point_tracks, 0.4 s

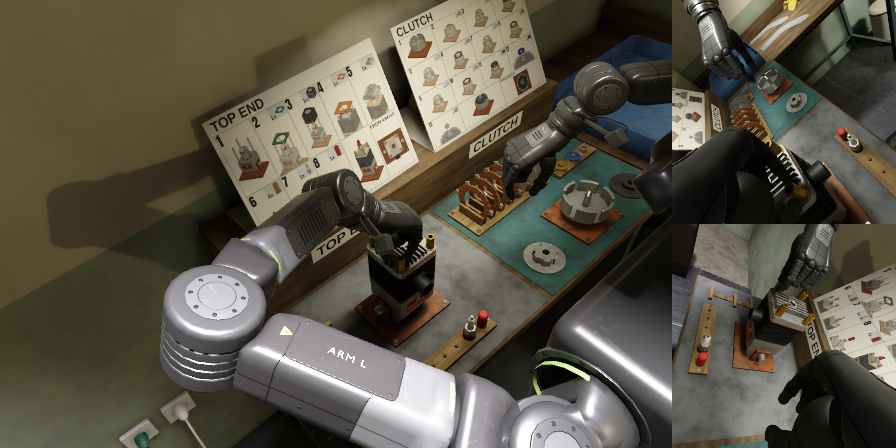R 354 -60 973, 10 68 72, -98 18 -3, 13, tips 15 27 124, 15 67 125, 6 43 74, -10 40 66, -22 40 59. L 113 58 907, 10 69 72, -86 43 -29, 8, tips 16 -30 124, 15 -65 125, 7 -42 72, -10 -41 65, -22 -40 59. Base. Camera 1787, -10 -69 -72
0: (533.5, 140.2, 0.887)
1: (530.7, 189.5, 0.974)
2: (513.7, 192.5, 0.973)
3: (0.015, 0.027, 0.124)
4: (0.015, 0.067, 0.125)
5: (0.006, 0.043, 0.074)
6: (-0.010, 0.040, 0.066)
7: (-0.022, 0.040, 0.059)
10: (398.0, 207.4, 0.821)
11: (392.4, 259.4, 0.903)
12: (405.6, 252.1, 0.911)
13: (0.016, -0.030, 0.124)
14: (0.015, -0.065, 0.125)
15: (0.007, -0.042, 0.072)
16: (-0.010, -0.041, 0.065)
17: (-0.022, -0.040, 0.059)
base: (0.000, 0.000, 0.000)

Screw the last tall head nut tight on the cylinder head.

0: (533.3, 140.1, 0.887)
1: (530.5, 189.4, 0.974)
2: (513.5, 192.5, 0.973)
4: (0.015, 0.067, 0.126)
10: (398.1, 207.4, 0.821)
11: (393.5, 258.7, 0.904)
12: (404.7, 252.7, 0.911)
13: (0.015, -0.034, 0.124)
14: (0.015, -0.061, 0.125)
15: (0.007, -0.043, 0.074)
17: (-0.022, -0.040, 0.060)
